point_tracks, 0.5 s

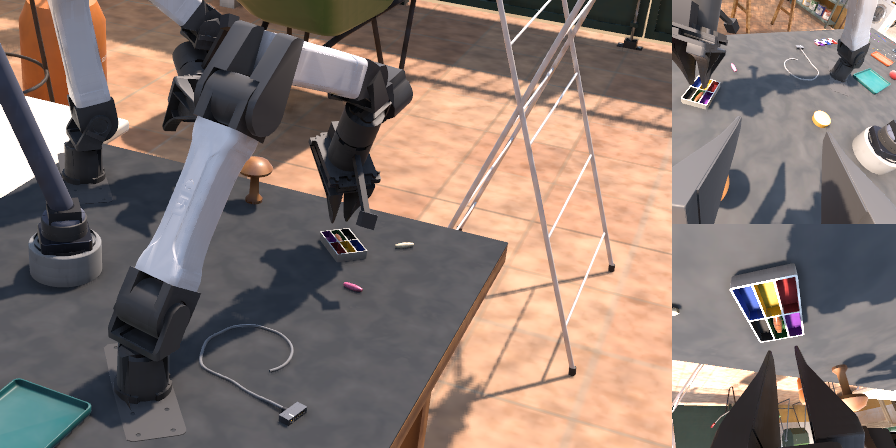R 6 -13 1692, -24 56 79, -92 11 -37, 20. L -173 -171 1713, 29 73 -62, -90 1 -43, 75. Camera 820, 7 -88 -46
0: (360.0, 166.5, 1.597)
1: (351.5, 212.8, 1.699)
2: (326.8, 215.7, 1.684)
10: (204.1, 61.0, 1.787)
11: (191.8, 110.2, 1.692)
12: (250.7, 112.5, 1.733)

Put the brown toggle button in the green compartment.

0: (369.6, 133.0, 1.551)
1: (360.0, 182.7, 1.653)
2: (335.0, 185.5, 1.638)
10: (204.1, 61.0, 1.787)
11: (191.8, 110.2, 1.693)
12: (250.7, 112.4, 1.733)
